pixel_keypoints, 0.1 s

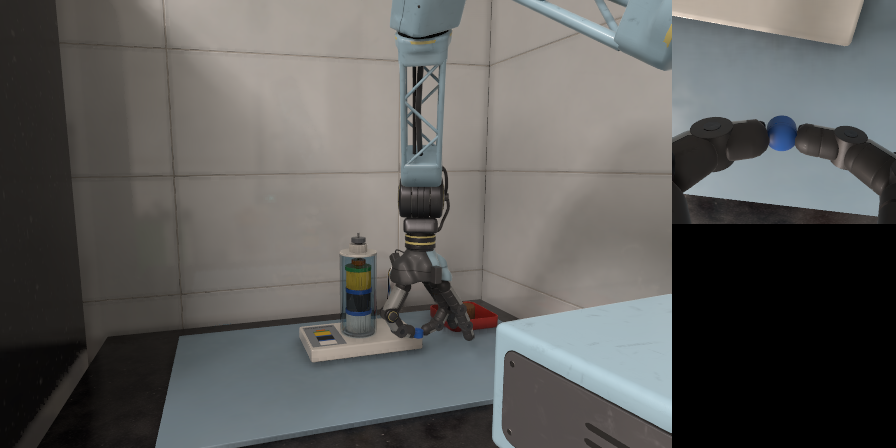R 167 222 890, 1 99 13, 93 -5 36, 16, tips 0 -22 157, 30 106 171, 0 17 160, -30 99 175. Camera 415, -1 -99 -13

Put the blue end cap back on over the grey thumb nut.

R586532495580621496589618493t500505498i500496502m500493497r500498501
